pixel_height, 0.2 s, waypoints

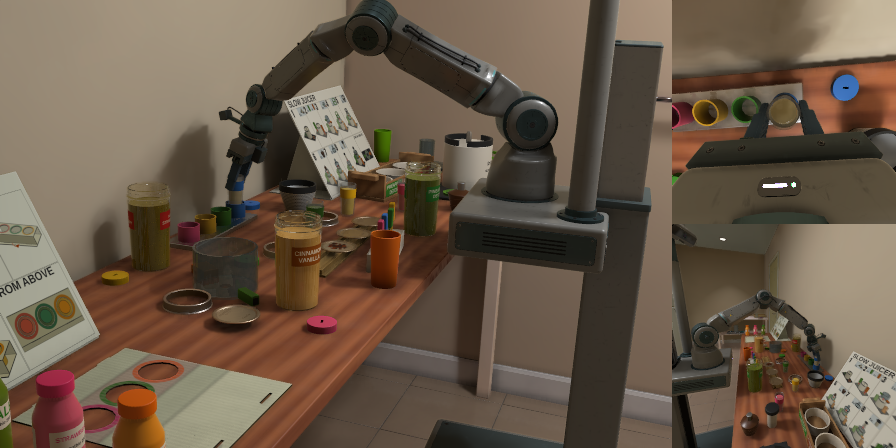R -235 472 1968, -33 94 13, 37 0 93, 41. Base. Camera 569, 1 28 96, 100 -3 0

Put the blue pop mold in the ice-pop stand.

R235190077500500500496 B500500500
